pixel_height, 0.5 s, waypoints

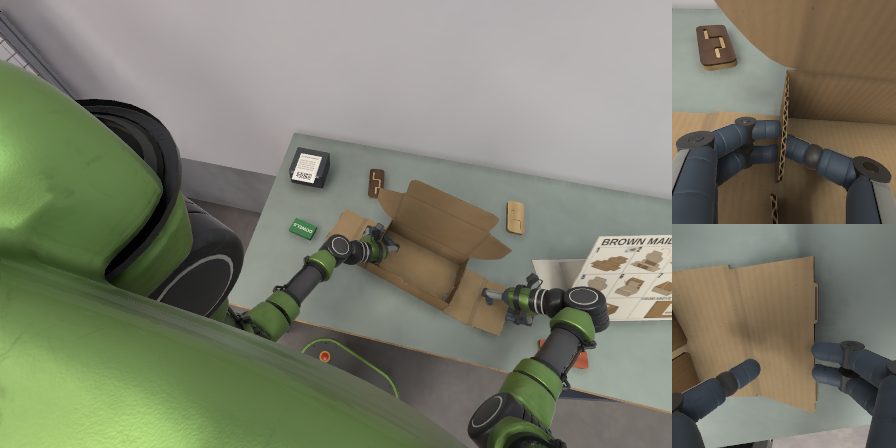R 461 891 195, -9 99 6, 86 10 -51, 44, tips 0 -29 130, 12 32 132, -12 32 132. L 158 889 426, 46 58 67, 84 -3 -55, 0, tips 0 4 126, 12 -10 132, -12 -11 129. Base. Camera 926, 0 89 46, 100 0 0

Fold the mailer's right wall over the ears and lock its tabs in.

R484295073500500501489t500500500i500488497m500489496 L385236029503501497500t500484489i500517489m500516492 B500500500
